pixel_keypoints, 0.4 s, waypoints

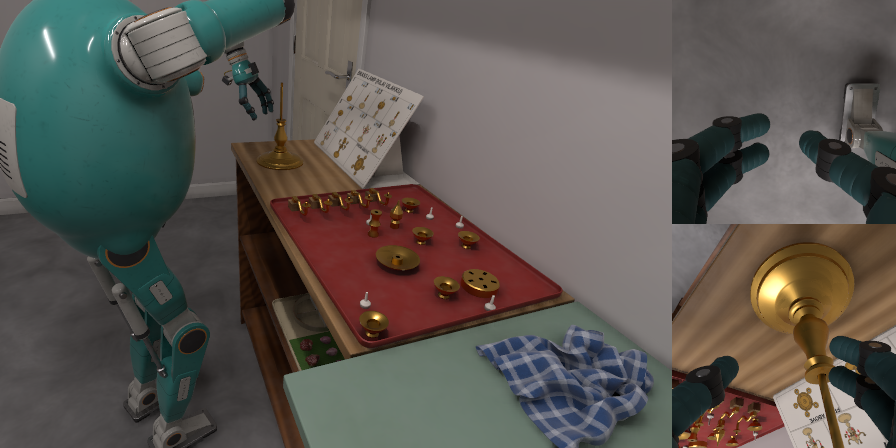R -227 -338 1286, 35 88 34, 37 -46 81, 62, tips 0 -40 145, 12 39 147, -12 39 147. L -674 121 1527, -8 87 49, 70 39 -60, 20, tips 0 19 146, 12 -18 147, -12 -18 147. Base. Camera 1314, 8 -88 -48

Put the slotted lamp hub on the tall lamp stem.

R402283425413353421430340431t500498500i500502500m500502500 L307505501315554498308544502t500500500i500500500m500500500 B500500500
